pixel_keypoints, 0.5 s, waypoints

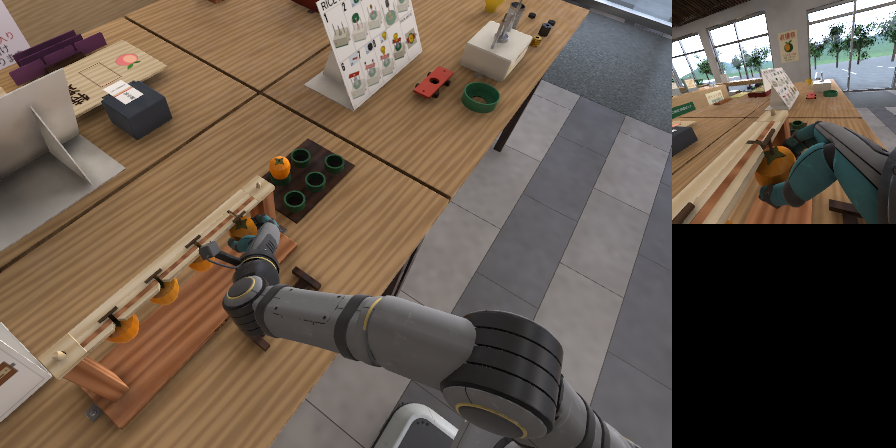R -165 13 707, -63 -12 77, 66 -61 45, 40, tips 12 10 104, 18 64 105, 4 61 105. Base. Camera 757, 6 -57 -82

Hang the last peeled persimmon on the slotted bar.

R430512514388511517407489507t502513499i500495500m500494498 B500499500
